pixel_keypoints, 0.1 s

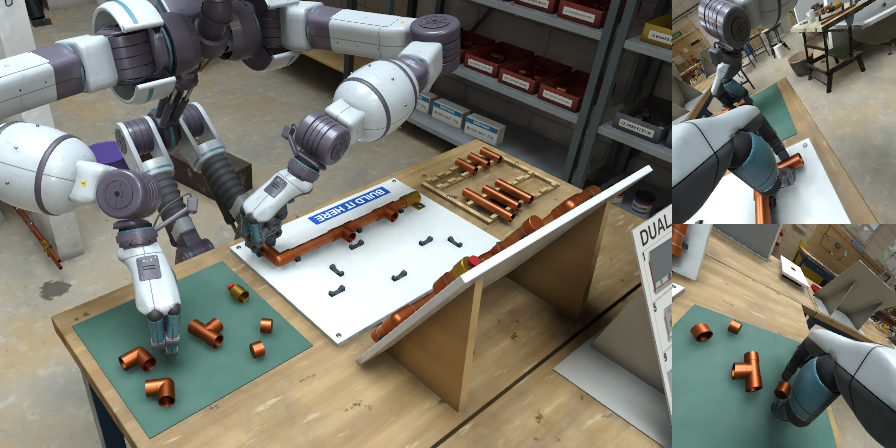R -287 194 1073, -4 82 57, 33 55 -77, 21, tips 22 29 153, 23 87 155, 9 54 93. L -148 39 1282, -11 77 63, 72 -37 58, 6, tips 23 -39 153, 25 -75 154, 9 -56 78. Base. Camera 1607, 4 -82 -57

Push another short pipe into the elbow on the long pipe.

R324587500331653502334681498t500500500i500500500m500500500 L429457500431524499423529501t502485495i502516495m500500500 B500500500
